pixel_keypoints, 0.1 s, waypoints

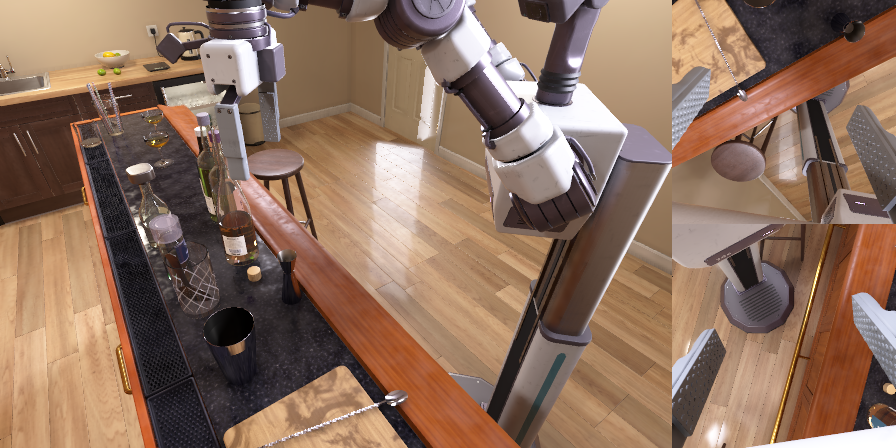R 149 -356 776, 38 91 18, -49 36 -79, 96. L -105 -99 522, 2 81 59, 22 -57 79, 104. Camera 647, -2 -81 -59

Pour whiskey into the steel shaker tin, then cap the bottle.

R537150544577229506548224516 L406244499
